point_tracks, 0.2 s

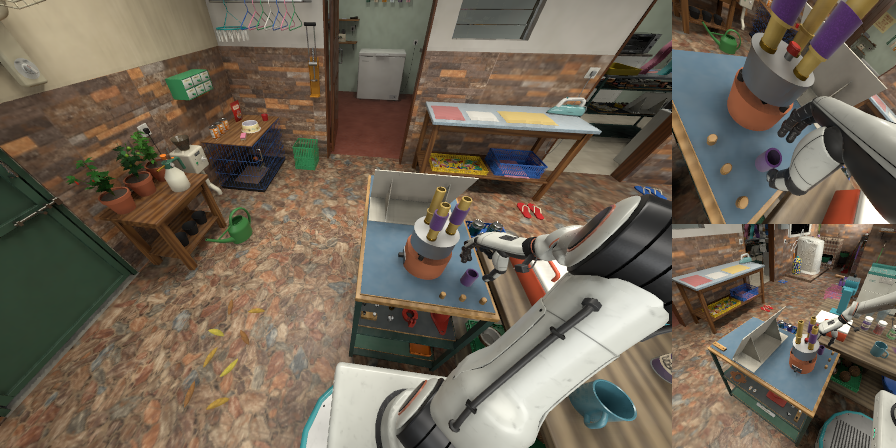R 506 155 805, 0 71 70, -36 -65 66, 66, tips 21 23 176, 34 110 178, 9 110 178, -14 57 94, -30 55 84. Base. Camera 790, 0 -71 -71
0: (492.3, 244.7, 0.721)
1: (485.5, 275.9, 0.777)
2: (466.7, 257.2, 0.834)
3: (0.021, 0.023, 0.176)
4: (0.034, 0.110, 0.178)
5: (0.009, 0.110, 0.178)
6: (-0.014, 0.057, 0.094)
7: (-0.030, 0.055, 0.084)
base: (0.000, 0.000, 0.000)

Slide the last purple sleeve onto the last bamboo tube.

0: (492.0, 245.3, 0.723)
1: (485.0, 276.2, 0.779)
2: (466.9, 258.0, 0.835)
3: (0.021, 0.025, 0.176)
4: (0.034, 0.108, 0.178)
5: (0.009, 0.108, 0.178)
base: (0.000, 0.000, 0.001)
